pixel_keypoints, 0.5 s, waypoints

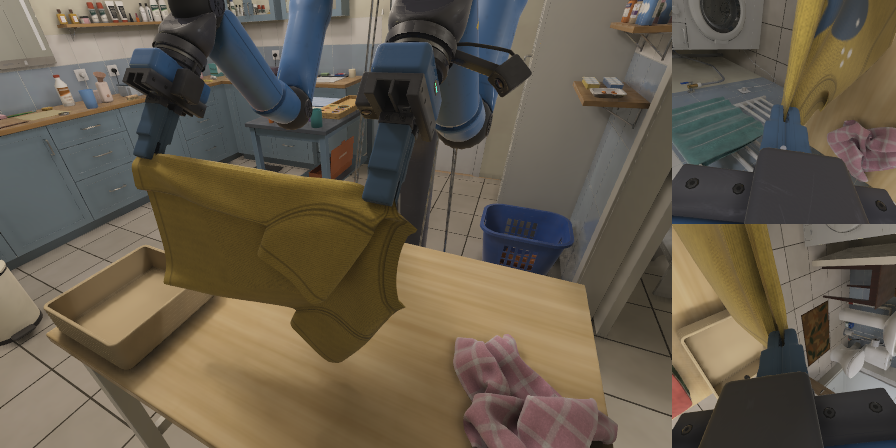R -257 -100 448, -26 96 -7, -38 -17 -91, 4. L 44 -30 310, -26 96 -7, 38 17 91, 4. Base. Camera 1284, -5 -85 -53

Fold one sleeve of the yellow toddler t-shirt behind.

R363290580346405578335398590 L582304615558463610553457629 B501500500
